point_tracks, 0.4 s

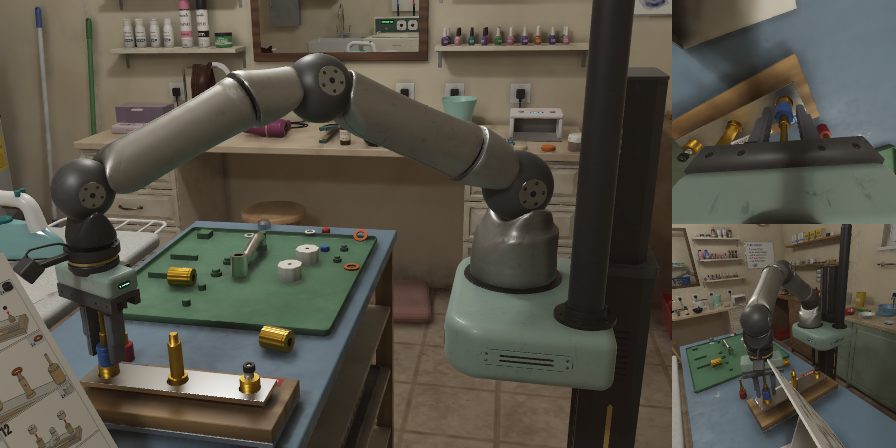R -309 169 955, 3 95 32, -82 -16 55, 34. Base. Camera 538, -3 -95 -32
0: (93.6, 265.3, 0.917)
1: (118.6, 353.3, 0.940)
2: (92.9, 343.0, 0.970)
base: (0.000, 0.000, 0.000)

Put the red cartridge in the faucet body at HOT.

0: (89.8, 238.8, 0.906)
1: (115.2, 328.5, 0.929)
2: (89.2, 318.9, 0.958)
